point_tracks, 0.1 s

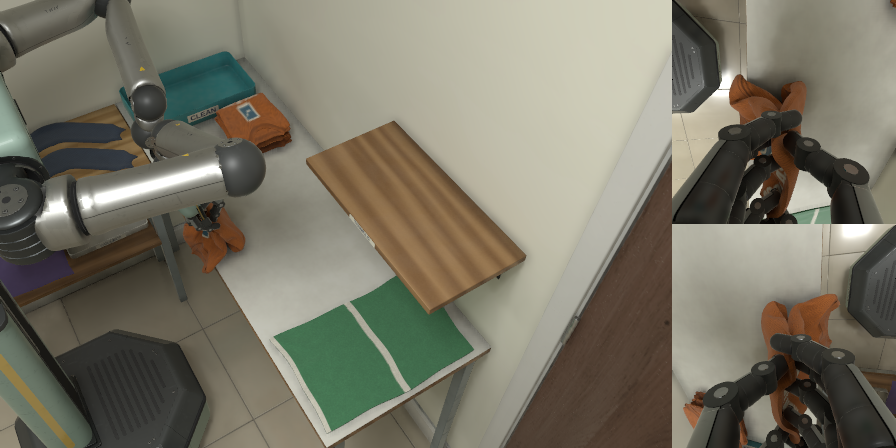R -300 -13 1583, 19 45 87, -82 56 -11, 1, tips 0 -4 143, 23 -3 144, 0 14 148, -23 2 146. L -353 -79 1641, 25 53 81, 81 -58 13, 4, tips 0 8 144, 23 6 143, 0 -14 147, -23 -1 146. Base. Camera 2130, 1 -62 -78
0: (190.9, 193.2, 1.478)
1: (213.7, 215.2, 1.584)
2: (206.4, 220.0, 1.582)
3: (0.000, -0.004, 0.143)
4: (0.023, -0.003, 0.144)
5: (0.000, 0.014, 0.148)
6: (-0.023, 0.002, 0.146)
10: (171.4, 162.0, 1.544)
11: (197.2, 188.4, 1.643)
12: (189.3, 193.8, 1.640)
13: (0.000, 0.008, 0.144)
14: (0.023, 0.006, 0.143)
15: (0.000, -0.014, 0.147)
16: (-0.023, -0.001, 0.146)
base: (0.000, 0.000, 0.000)

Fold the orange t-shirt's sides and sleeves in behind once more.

0: (188.4, 192.8, 1.472)
1: (209.5, 216.0, 1.578)
2: (202.4, 220.5, 1.575)
3: (0.000, 0.005, 0.138)
5: (0.000, 0.003, 0.144)
6: (-0.023, -0.001, 0.144)
10: (168.9, 161.0, 1.539)
11: (192.7, 189.1, 1.637)
12: (185.8, 193.5, 1.634)
13: (0.000, -0.002, 0.139)
14: (0.023, 0.007, 0.143)
15: (0.000, -0.004, 0.144)
16: (-0.023, 0.003, 0.144)
